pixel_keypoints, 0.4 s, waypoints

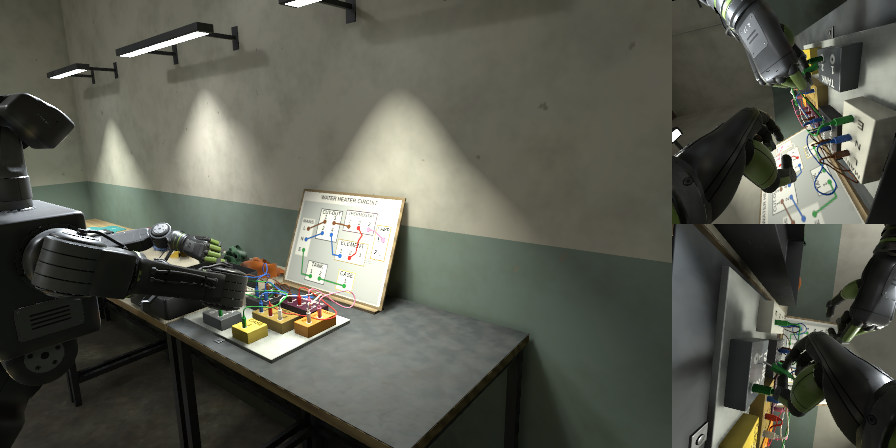R -332 221 1315, 81 55 21, -4 -30 95, 1, tips 18 34 107, 19 55 107, 7 45 63, -10 43 56, -22 41 51. L -348 119 1425, 83 33 44, -46 -4 89, 12, tips 17 -28 107, 17 -66 108, 6 -44 74, -10 -41 66, -21 -39 60. Base. Camera 564, -4 -98 -21

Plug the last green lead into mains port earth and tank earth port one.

R350581501386615504387612498t501509496i502490493m500500500r500500500l501499501 L353538500389554503391555497t500500500i500500500m500500500r500500500l500500500 B500500500
